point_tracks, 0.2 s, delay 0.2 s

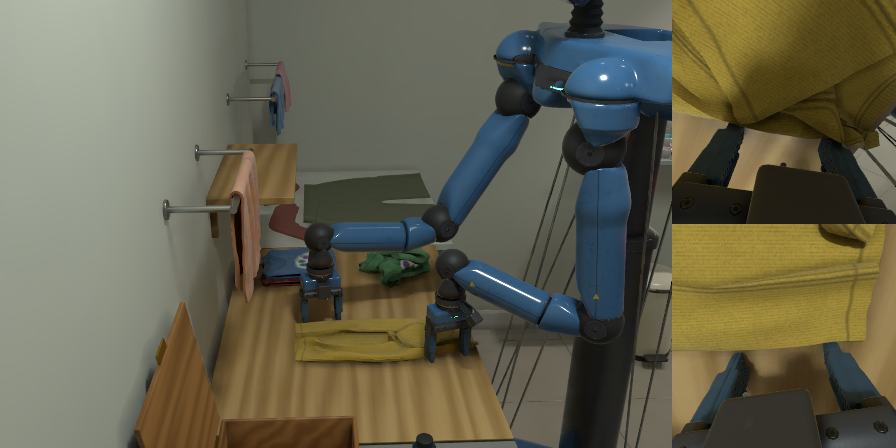R -37 240 1753, 1 92 38, -97 10 -21, 75. L 259 299 1600, 1 93 37, 95 -12 29, 75. Base. Camera 901, -1 -92 -38
0: (319.5, 274.8, 1.707)
1: (338.6, 314.4, 1.763)
2: (302.2, 319.3, 1.742)
10: (448.8, 305.8, 1.555)
11: (464.3, 347.6, 1.614)
12: (427.4, 354.8, 1.586)
base: (0.000, 0.000, 0.000)

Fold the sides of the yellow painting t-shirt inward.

0: (318.2, 275.1, 1.704)
1: (337.1, 314.6, 1.762)
2: (300.9, 320.1, 1.738)
10: (448.8, 304.6, 1.561)
11: (464.1, 345.6, 1.621)
12: (428.1, 353.7, 1.591)
